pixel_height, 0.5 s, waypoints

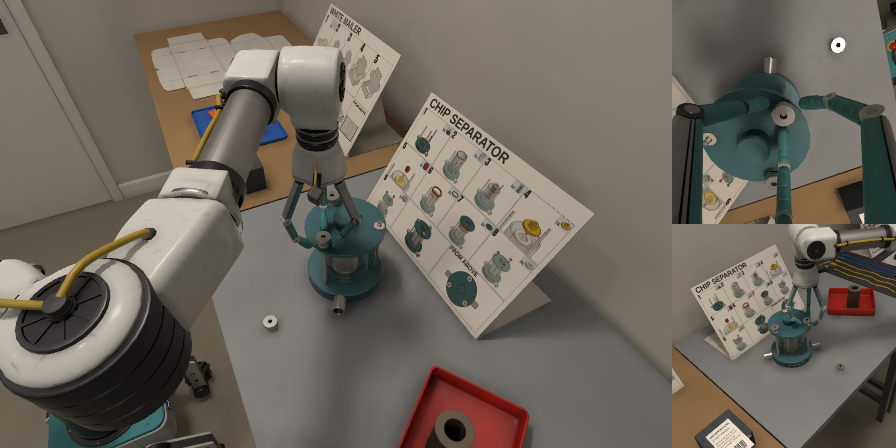R -30 533 485, 0 100 0, -86 0 51, 40, tips 0 -26 200, 23 13 199, -22 13 199. Base. Camera 705, -1 72 70, 100 1 0

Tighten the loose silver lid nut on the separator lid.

R322236172500357499499t500500500i499500500m501500500 B500500500
